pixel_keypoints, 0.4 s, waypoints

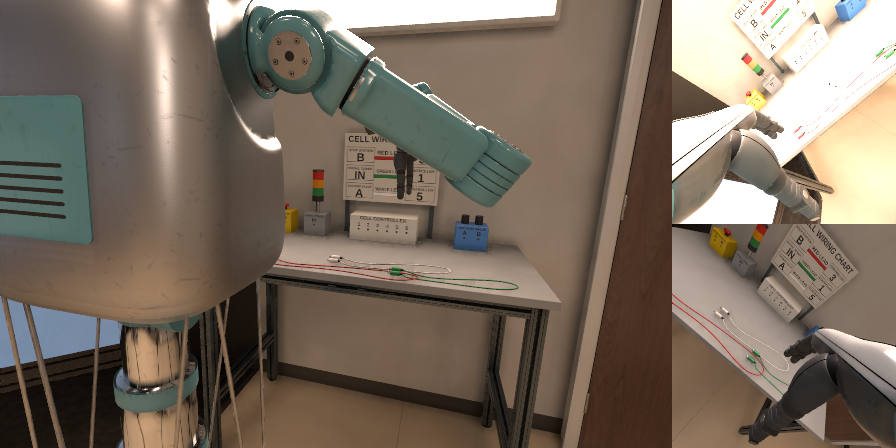R 163 -79 888, -3 98 20, 26 -19 95, 96, tips 15 -12 123, 21 106 124, 4 106 125. L -266 -82 957, -3 98 20, -26 19 -95, 96, tips 15 12 123, 21 -106 124, 4 -106 125. Base. Camera 1228, 3 -98 -20

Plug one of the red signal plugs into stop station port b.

R568375500563454506567447495i496500500m500456485
